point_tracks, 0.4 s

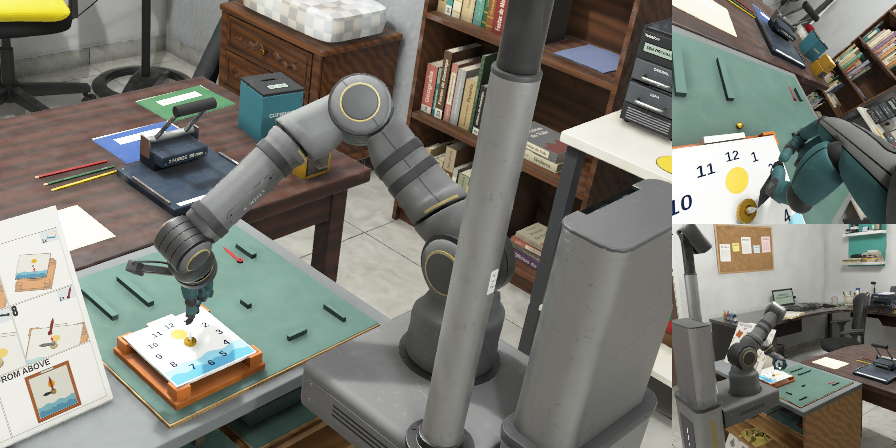R -221 139 1531, -11 86 49, 23 -46 86, 2, tips 14 28 91, 16 48 92, 5 37 56. Base. Camera 974, 10 -86 -49
0: (198.7, 246.0, 1.472)
1: (193.4, 313.9, 1.522)
2: (198.2, 306.6, 1.541)
3: (0.014, 0.028, 0.091)
4: (0.016, 0.048, 0.092)
5: (0.005, 0.037, 0.056)
base: (0.000, 0.000, 0.000)

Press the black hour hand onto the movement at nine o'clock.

0: (194.1, 261.3, 1.442)
1: (186.8, 328.5, 1.495)
2: (197.1, 323.5, 1.509)
3: (0.014, 0.031, 0.090)
4: (0.016, 0.045, 0.091)
